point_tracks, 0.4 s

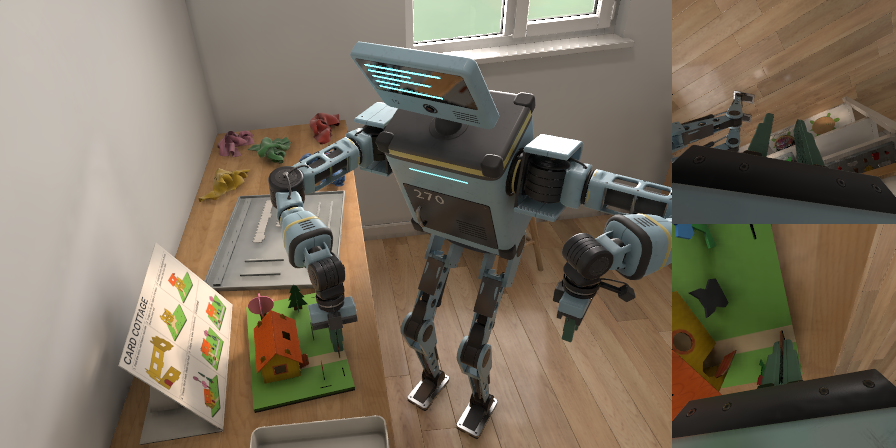R 5 306 1297, 13 91 38, 98 -18 10, 2. L 517 233 1133, 10 82 56, -60 50 -62, 30. Base. Camera 1036, -10 -82 -57
0: (330.5, 304.0, 1.251)
1: (332.7, 345.5, 1.295)
2: (341.1, 343.7, 1.298)
10: (578.7, 288.3, 1.065)
11: (566.1, 336.3, 1.117)
12: (573.2, 322.0, 1.148)
base: (0.000, 0.000, 0.000)

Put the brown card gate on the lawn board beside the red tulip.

0: (331.5, 307.7, 1.257)
1: (333.5, 348.8, 1.303)
2: (341.2, 347.2, 1.305)
